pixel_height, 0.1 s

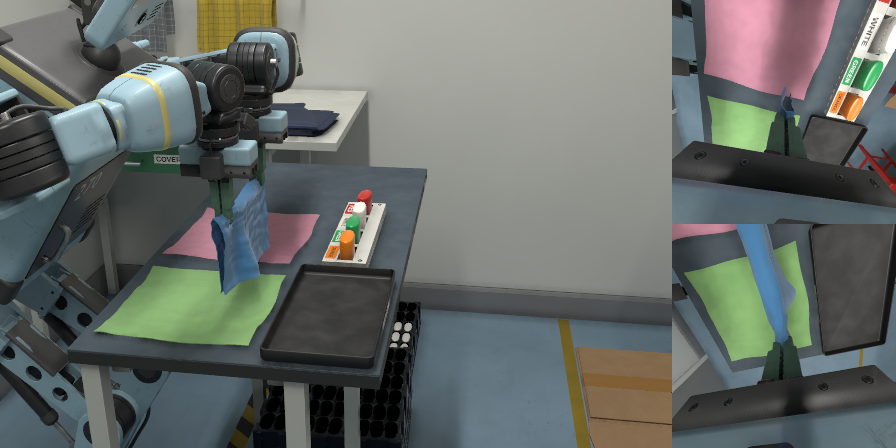R -183 473 1195, 1 100 0, 98 -1 -18, 2. L -149 478 1393, 0 100 0, 98 0 -18, 2. Base. Camera 642, -1 38 93, 100 2 0

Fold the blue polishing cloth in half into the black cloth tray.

R223216168500500500498 L256177163500500500498 B500471500
